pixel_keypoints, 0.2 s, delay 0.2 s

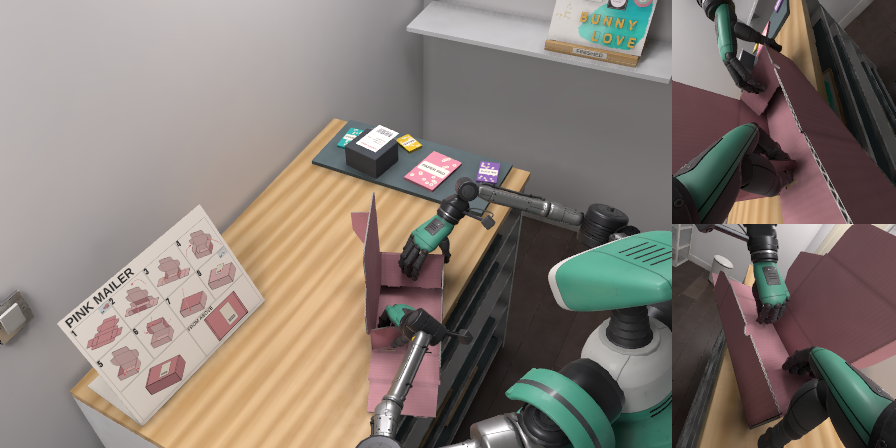R 229 111 1691, -3 78 63, -83 33 -45, 93, tips 15 -14 122, 21 93 125, 4 95 125, -12 101 121, -28 99 105. L 141 269 1585, -31 67 68, -3 70 -71, 0, tips 12 -36 125, 20 -51 126, 5 -49 124, -12 -49 121, -27 -50 109. Base. Camera 2173, -8 -72 -69

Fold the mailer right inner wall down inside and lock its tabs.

R597509503603553504575576502t500508502i500496500m500498500r500498501l500505497 L578635510559687508559676508t503481494i500509496m500501499r500500500l500500500 B500500500
